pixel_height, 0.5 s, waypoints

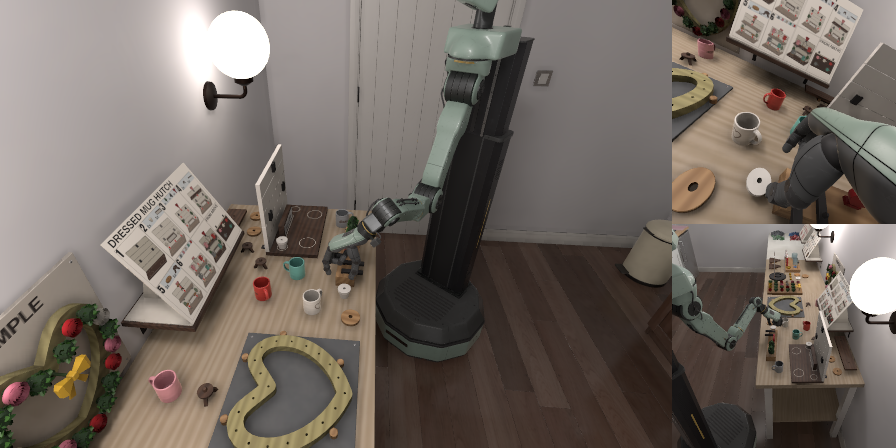R 9 813 865, -7 98 -18, -96 -2 26, 36, tips 19 18 149, 20 94 150, 8 52 90, -13 48 80. Base. Camera 896, 0 58 81, 100 1 0

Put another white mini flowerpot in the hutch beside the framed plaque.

R344281064499500499499t500500500i499499500m500500499r500500500 B500500500
